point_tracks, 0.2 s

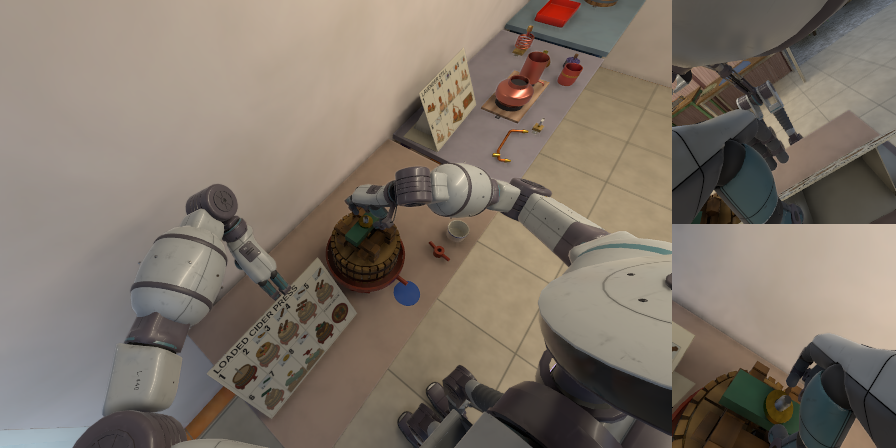R 94 -17 947, 6 53 85, -76 -53 38, 36, tips 22 19 142, 23 97 143, 9 54 93. L -182 154 806, 7 54 84, -76 -52 39, 61, tips 22 -17 153, 30 -99 155, 6 -99 155. Base. Camera 1104, -6 -53 -85
0: (366.5, 194.1, 0.845)
1: (372.9, 222.4, 0.936)
2: (358.3, 212.9, 0.957)
3: (0.022, 0.019, 0.142)
4: (0.023, 0.097, 0.143)
5: (0.009, 0.054, 0.093)
10: (252.1, 262.0, 0.705)
11: (255.4, 272.7, 0.822)
12: (276.2, 291.0, 0.790)
13: (0.022, -0.017, 0.153)
14: (0.030, -0.099, 0.155)
15: (0.006, -0.099, 0.155)
base: (0.000, 0.000, 0.000)

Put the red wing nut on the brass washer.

0: (367.8, 187.5, 0.820)
1: (374.3, 217.2, 0.911)
2: (359.1, 207.8, 0.932)
3: (0.023, 0.019, 0.142)
4: (0.022, 0.097, 0.143)
10: (252.1, 262.1, 0.705)
11: (255.3, 272.8, 0.822)
12: (276.3, 291.1, 0.790)
14: (0.030, -0.099, 0.154)
